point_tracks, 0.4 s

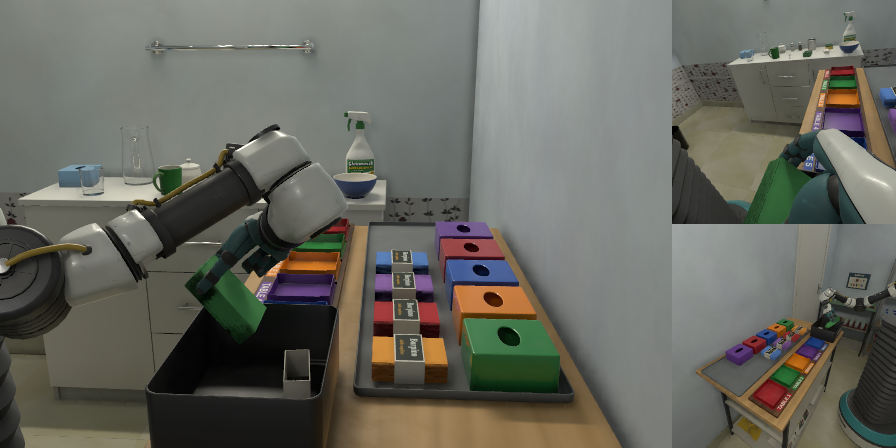R -169 67 881, -70 67 25, 8 -27 96, 75, tips 15 -2 125, 24 88 125, 7 88 125, -10 43 56, -22 42 51. Base. Camera 486, -1 -96 -28
0: (272.2, 213.5, 0.851)
1: (204.4, 283.4, 0.836)
2: (222.6, 259.8, 0.927)
3: (0.015, -0.002, 0.125)
4: (0.024, 0.088, 0.125)
5: (0.007, 0.088, 0.125)
6: (-0.010, 0.043, 0.056)
7: (-0.022, 0.042, 0.051)
base: (0.000, 0.000, 0.000)

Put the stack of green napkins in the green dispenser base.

0: (271.3, 213.1, 0.849)
1: (205.3, 281.4, 0.841)
2: (220.9, 261.5, 0.918)
3: (0.015, 0.009, 0.126)
4: (0.023, 0.081, 0.125)
5: (0.007, 0.083, 0.125)
6: (-0.010, 0.042, 0.056)
